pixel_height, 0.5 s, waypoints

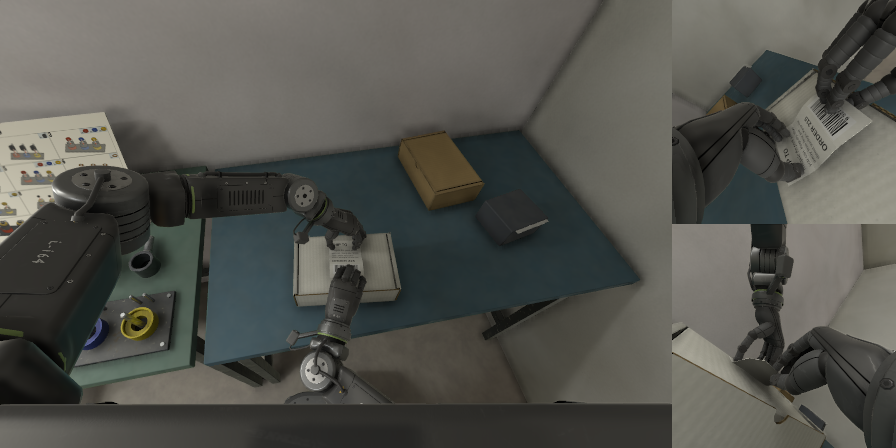R 22 598 275, 25 50 83, 14 -87 48, 3, tips 14 29 105, 19 44 105, 4 46 106, -11 42 102, -23 43 91. L 20 617 355, 1 100 -6, -100 0 -6, 40, tips 13 -12 104, 18 -64 106, 4 -65 104, -10 -66 103, -23 -67 92. Base. Head 0 56. Camera 704, 0 83 56, 100 0 0

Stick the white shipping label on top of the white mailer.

R346275107500500500527t499485499i500513500m500511500r500515500l500515501 L342247078499500500485t499495500i500499500m500501501r500500500 B500500500
